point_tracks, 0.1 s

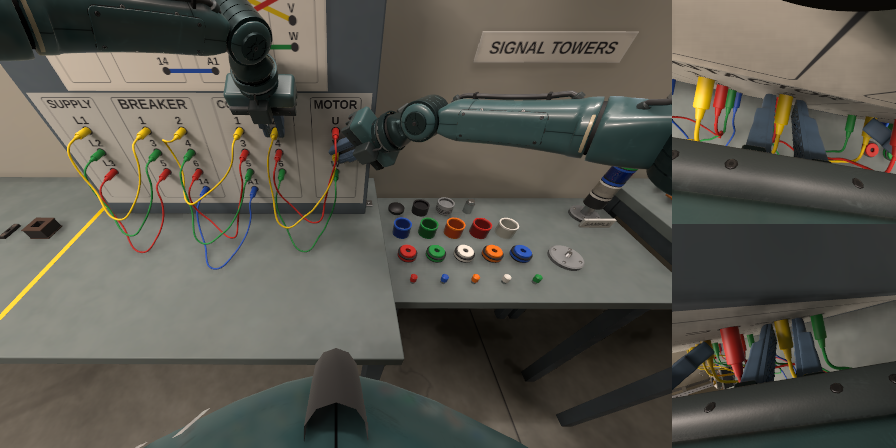R 7 -152 587, -65 7 76, 66 54 51, 18. L -126 -190 550, -2 28 96, 100 1 1, 18. Base. Head 0 44. Camera 489, 0 -72 -69
0: (381.0, 135.2, 0.496)
1: (332.2, 146.8, 0.577)
2: (343.7, 158.6, 0.597)
10: (257.8, 83.2, 0.435)
11: (282.3, 129.3, 0.550)
12: (263.6, 128.9, 0.550)
base: (0.000, 0.000, 0.000)
head: (0.000, 0.767)

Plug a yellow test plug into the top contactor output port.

0: (380.4, 135.3, 0.496)
1: (330.4, 145.3, 0.576)
2: (344.9, 160.0, 0.600)
10: (258.1, 83.8, 0.435)
11: (284.7, 129.4, 0.551)
12: (261.7, 129.0, 0.550)
